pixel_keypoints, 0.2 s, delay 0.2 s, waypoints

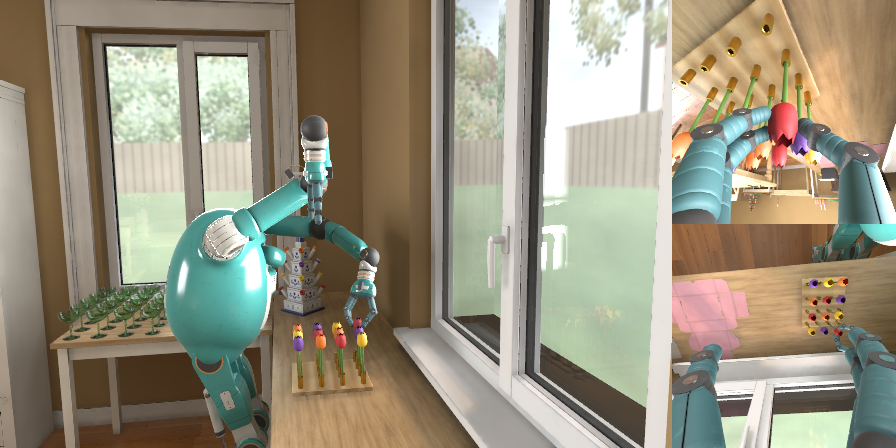R -53 -21 1194, 2 99 10, -11 -10 99, 126, tips 0 -75 146, 12 74 147, -12 74 147. L 74 333 1479, -19 91 -36, 91 3 -41, 24, tips 0 22 145, 12 -21 146, -12 -19 146. Base. Camera 656, -2 -99 -10

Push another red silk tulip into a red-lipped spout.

R479421500481490500478484500 L526569511524620516516619510t500489496i500510497m500508497 B499500500
